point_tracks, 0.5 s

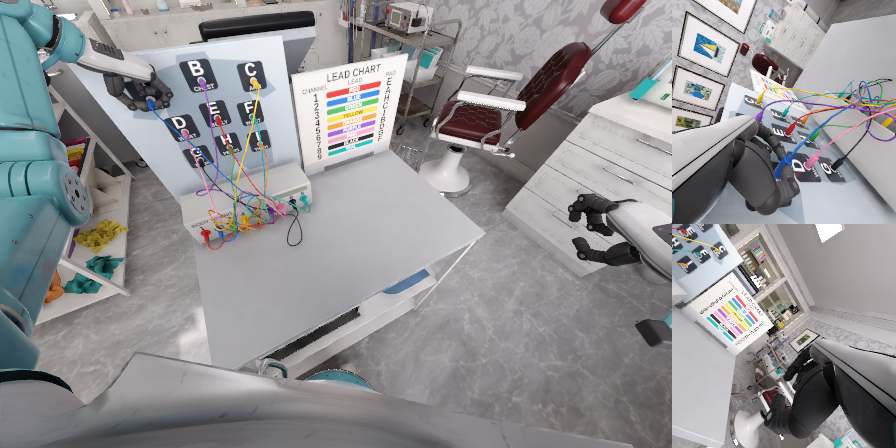R 408 10 387, 6 3 100, -15 -99 4, 13, tips 18 27 107, 18 67 107, 7 43 74. L -413 -264 510, -18 37 91, -84 42 -34, 2, tips 18 -34 106, 20 -57 108, 7 -46 63. Base. Head 9 52. Camera 598, 0 -62 -79
0: (670.8, 228.0, 0.267)
1: (572.7, 238.1, 0.387)
2: (569.0, 219.2, 0.388)
3: (0.018, 0.027, 0.107)
4: (0.018, 0.067, 0.107)
5: (0.007, 0.043, 0.074)
10: (116.0, 50.6, 0.400)
11: (147.9, 108.3, 0.506)
12: (158.9, 105.9, 0.514)
13: (0.018, -0.034, 0.106)
14: (0.020, -0.057, 0.108)
15: (0.007, -0.046, 0.063)
base: (0.000, 0.000, 0.000)
head: (0.151, 0.908)

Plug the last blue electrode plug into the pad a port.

0: (670.8, 228.0, 0.267)
1: (572.8, 238.2, 0.387)
2: (569.0, 219.2, 0.388)
3: (0.018, 0.028, 0.106)
10: (118.7, 52.1, 0.405)
11: (150.4, 109.0, 0.511)
12: (160.1, 106.8, 0.518)
13: (0.019, -0.043, 0.102)
14: (0.021, -0.046, 0.101)
base: (0.000, 0.000, -0.001)
head: (0.150, 0.908)
